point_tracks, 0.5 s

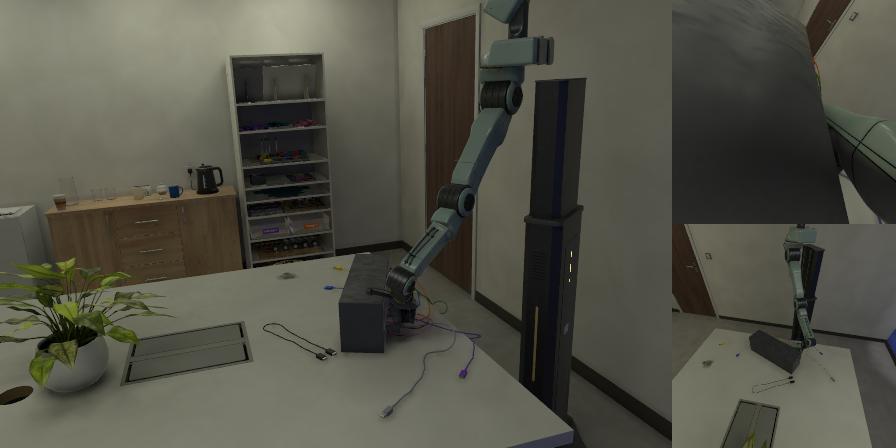R 204 357 1689, -5 96 28, 35 -24 90, 0, tips 19 49 127, 25 66 130, 8 54 76, -14 51 67. Base. Camera 1574, -5 -96 -26
0: (399.7, 297.1, 1.656)
1: (395.7, 331.6, 1.680)
2: (397.2, 329.0, 1.698)
3: (0.019, 0.049, 0.127)
4: (0.025, 0.066, 0.130)
5: (0.008, 0.054, 0.076)
6: (-0.014, 0.051, 0.067)
base: (0.000, 0.000, 0.000)

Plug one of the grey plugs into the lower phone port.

0: (401.7, 292.4, 1.648)
1: (397.7, 327.8, 1.668)
2: (399.7, 324.2, 1.693)
3: (0.022, 0.035, 0.129)
4: (0.023, 0.078, 0.130)
5: (0.007, 0.053, 0.090)
6: (-0.014, 0.049, 0.078)
